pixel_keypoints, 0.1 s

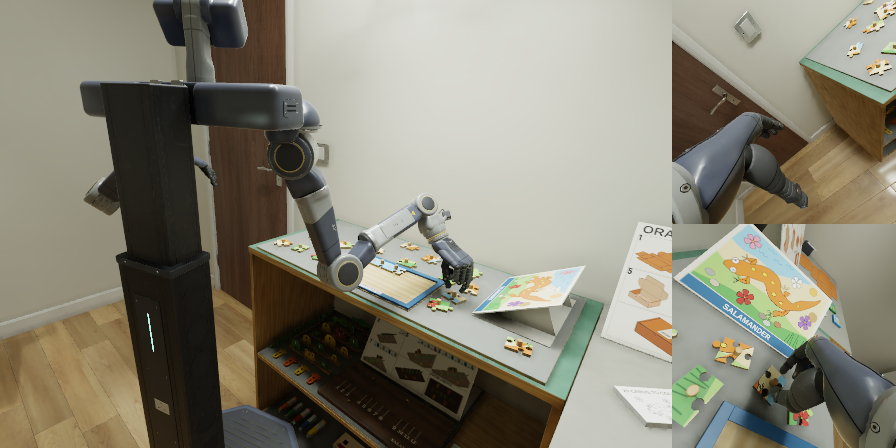R 330 172 988, -1 95 30, 74 21 -65, 12, tips 15 28 124, 15 66 126, 6 43 74, -10 40 66, -21 39 59. L -529 -150 1390, -1 94 34, -76 22 -61, 96, tips 15 12 123, 21 -106 124, 4 -106 125, -13 -107 122, -28 -104 102. Base. Camera 518, 4 -95 -32

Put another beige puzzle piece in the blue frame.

R621537505613595502621599508t500504500i501494499m500500500r500500500l500500500 L360395500 B500500500
